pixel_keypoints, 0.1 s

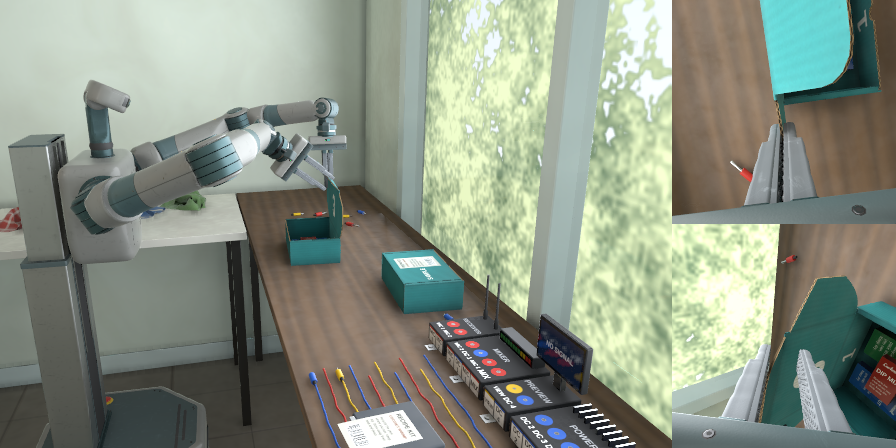R -32 -129 1728, 68 44 59, -62 78 13, 30. L -27 -138 1996, 3 99 13, -99 5 -14, 2. Base. Camera 655, -1 -95 -30

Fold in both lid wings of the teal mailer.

R473393484500431485487443482 L490387501490439501493439500 B500500500
